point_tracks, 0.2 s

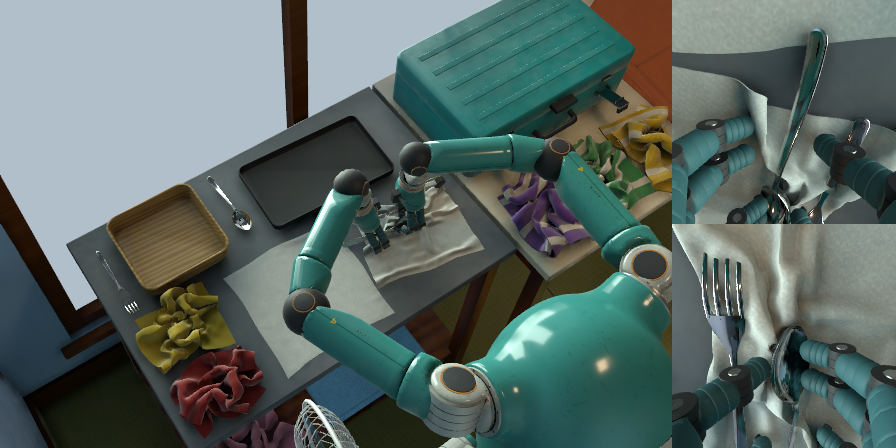R 164 -11 1958, -2 54 84, 41 77 -48, 21, tips 0 -18 145, 12 19 147, -12 20 147. L 86 27 1943, 23 45 86, -46 -73 51, 41, tips 0 30 145, 12 -29 146, -12 -28 147. Base. Camera 2466, 2 -52 -85
0: (409.6, 188.9, 1.857)
1: (400.7, 211.6, 1.968)
2: (408.6, 224.9, 1.949)
3: (0.000, -0.018, 0.145)
4: (0.012, 0.019, 0.147)
5: (-0.012, 0.020, 0.147)
10: (361.5, 210.5, 1.840)
11: (365.8, 224.9, 1.958)
12: (378.4, 244.2, 1.927)
13: (0.000, 0.030, 0.145)
14: (0.012, -0.029, 0.146)
15: (-0.012, -0.028, 0.147)
base: (0.000, 0.000, 0.000)

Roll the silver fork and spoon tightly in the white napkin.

0: (409.6, 188.9, 1.858)
1: (400.0, 210.3, 1.971)
2: (409.3, 226.1, 1.948)
3: (0.000, -0.023, 0.146)
4: (0.012, 0.022, 0.147)
5: (-0.012, 0.022, 0.147)
10: (361.0, 211.8, 1.847)
11: (364.8, 225.7, 1.967)
12: (378.9, 247.0, 1.932)
13: (0.000, 0.037, 0.148)
